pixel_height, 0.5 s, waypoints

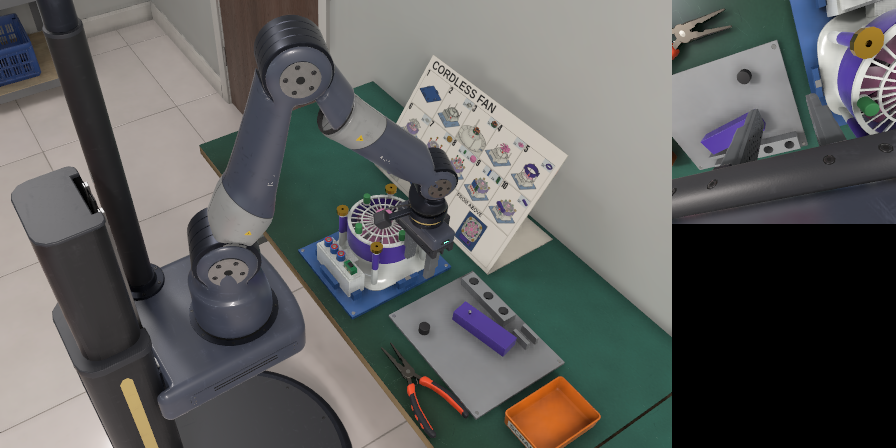R 164 994 867, -1 100 0, -54 -1 84, 48. Base. Camera 1128, 0 72 70, 100 -1 0

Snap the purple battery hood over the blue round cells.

R454285096500612500500 B500499500
